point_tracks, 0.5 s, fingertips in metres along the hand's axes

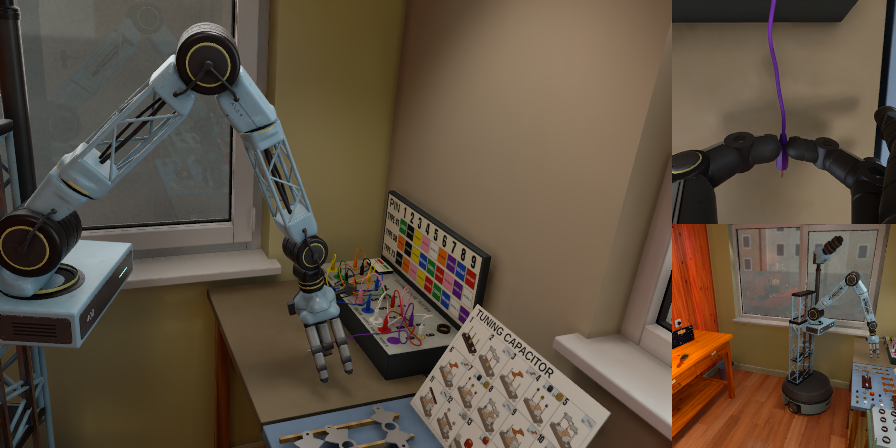R -32 303 1451, 14 89 43, 32 37 -87, 4, tips 0 -15 157, 30 98 174, 0 12 160, -30 99 174. Base. Camera 1631, 8 -93 -35
0: (314.6, 305.6, 1.399)
1: (320.5, 343.5, 1.461)
2: (323.4, 348.9, 1.441)
3 thumb: (0.000, -0.015, 0.157)
4 index: (0.030, 0.098, 0.174)
5 middle: (0.000, 0.012, 0.160)
6 ring: (-0.030, 0.099, 0.174)
base: (0.000, 0.000, 0.000)

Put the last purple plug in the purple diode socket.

0: (326.0, 298.0, 1.375)
1: (352.0, 320.4, 1.454)
2: (355.9, 324.7, 1.438)
3 thumb: (0.000, -0.006, 0.152)
5 middle: (0.000, -0.004, 0.150)
6 ring: (-0.030, 0.099, 0.175)
